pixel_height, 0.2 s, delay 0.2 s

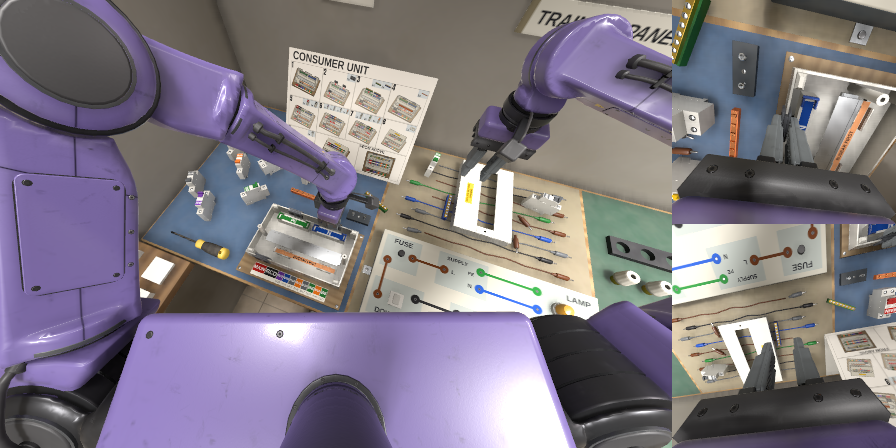R 291 369 305, 0 100 0, -93 0 35, 28. L -5 559 278, -1 100 0, -36 0 -93, 11. Base. Head 0 64. Camera 615, 0 90 44, 100 0 0

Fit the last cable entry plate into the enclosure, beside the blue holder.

R475169246 L333223048500500500490
